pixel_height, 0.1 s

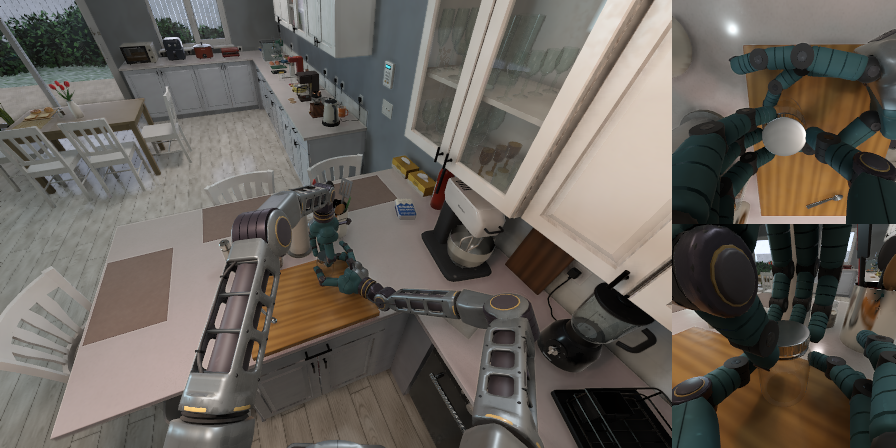R -46 1021 825, -70 21 68, 70 0 72, 74, tips 0 -53 231, 37 124 232, 0 50 234, -37 124 232. L -51 962 831, 0 100 0, 34 0 -94, 64, tips 0 48 231, 37 -24 234, 0 -45 234, -37 -28 234. Camera 1117, 0 68 73, 100 0 0

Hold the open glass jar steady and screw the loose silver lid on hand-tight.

R325263095500500500486t500520496i500500500m500468491r500500500 L324254152499534500485t500481495i500509497m500512497r500509497
